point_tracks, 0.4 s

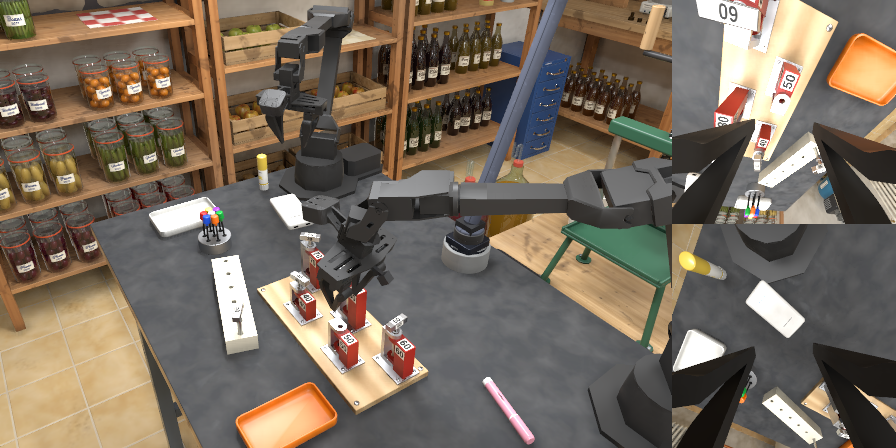R -96 -185 1233, -2 84 55, 94 20 -28, 52. L 13 116 890, -24 73 64, -64 38 -67, 52. Camera 733, 1 -84 -55
0: (290.7, 87.6, 1.168)
1: (277.2, 137.2, 1.243)
2: (306.9, 142.4, 1.223)
10: (363.3, 242.1, 0.814)
11: (328.3, 305.7, 0.866)
12: (356.5, 284.6, 0.915)

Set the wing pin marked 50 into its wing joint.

0: (290.7, 87.6, 1.167)
1: (277.3, 137.2, 1.243)
2: (306.8, 142.5, 1.223)
10: (328.6, 242.7, 0.825)
11: (287.3, 302.5, 0.872)
12: (310.7, 279.0, 0.927)
